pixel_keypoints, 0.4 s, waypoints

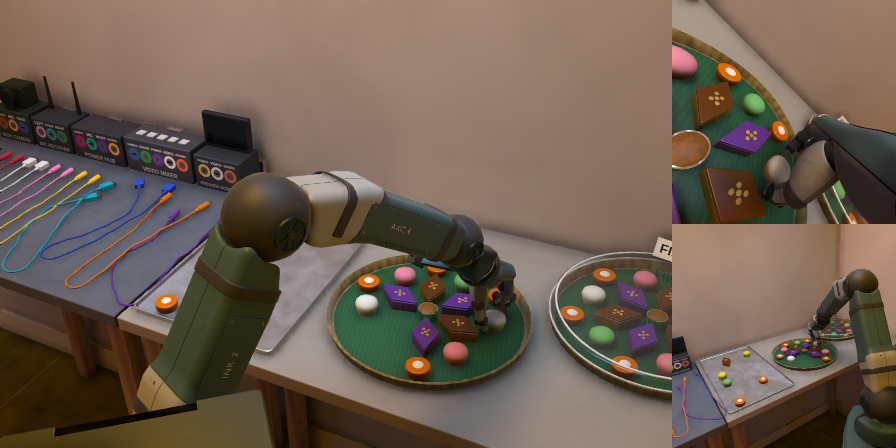R 261 154 1273, 12 88 47, 67 -42 61, 27, tips 15 18 124, 15 76 125, 7 43 71. Base. Camera 849, -3 -84 -54

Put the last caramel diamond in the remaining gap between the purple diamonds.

R654539497647644496664621499t500499500i500501500m500500503 B500500500
